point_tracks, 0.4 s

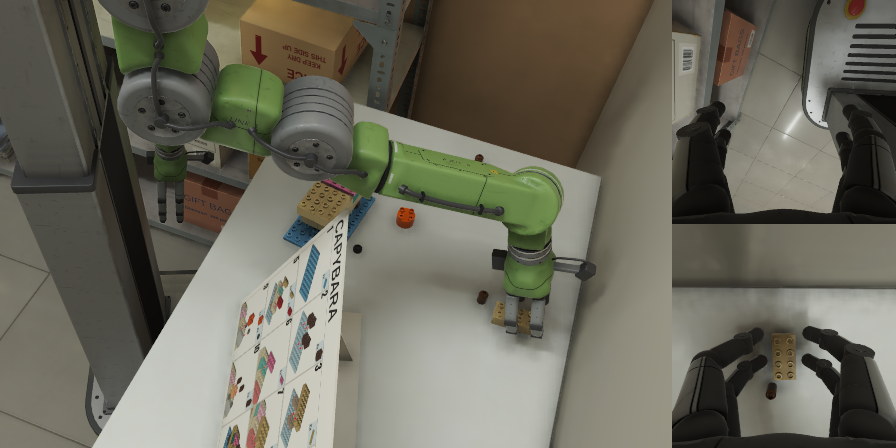R 301 137 1154, 18 67 72, -32 74 -60, 42, tips 18 -30 146, 18 29 146, -18 29 147, -18 -29 147. L -367 -78 1667, -15 51 85, 7 86 -50, 126, tips 18 74 147, 18 -74 147, -18 -74 147, -18 74 147. Base. Camera 1815, 6 -61 -79
0: (528.5, 262.3, 1.068)
1: (531.2, 294.9, 1.173)
2: (524.8, 327.2, 1.136)
3: (0.018, -0.030, 0.146)
4: (0.018, 0.029, 0.146)
5: (-0.018, 0.029, 0.147)
6: (-0.018, -0.029, 0.147)
10: (169.6, 157.1, 1.566)
11: (170.5, 216.0, 1.631)
12: (173.1, 161.5, 1.704)
13: (0.018, 0.074, 0.147)
14: (0.018, -0.074, 0.147)
15: (-0.018, -0.074, 0.147)
16: (-0.018, 0.074, 0.147)
base: (0.000, 0.000, 0.000)

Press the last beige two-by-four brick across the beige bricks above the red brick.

0: (527.3, 264.2, 1.072)
1: (530.4, 296.5, 1.177)
2: (524.0, 328.7, 1.140)
4: (0.018, 0.029, 0.147)
